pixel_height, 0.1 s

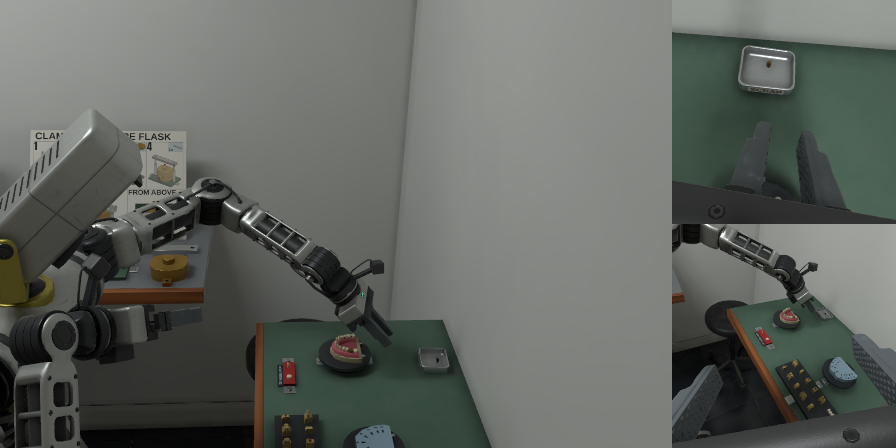R -227 609 898, 47 39 79, 86 -38 -33, 110. L 139 895 1289, 67 74 -8, -12 0 -99, 24. Camera 975, 2 44 90, 100 -4 0

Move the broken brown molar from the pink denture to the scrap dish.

R160319366500500500500 L362335084500501503500
